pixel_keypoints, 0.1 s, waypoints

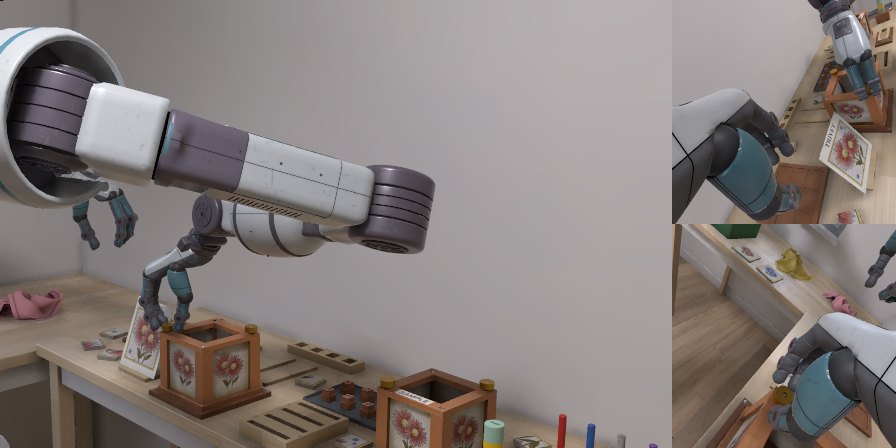R -326 189 1691, -3 98 19, -84 -13 52, 28, tips 21 34 153, 34 81 155, 9 83 154. L -499 33 1894, 15 97 17, -98 14 11, 36, tips 22 -30 153, 34 -87 155, 9 -86 154. Base. Camera 652, 2 -98 -18

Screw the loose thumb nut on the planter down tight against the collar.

R333553502344643510322642493t499500501i499500500m500499500 L260441500258524500285519500t500500500i500501500m500500500 B501501500
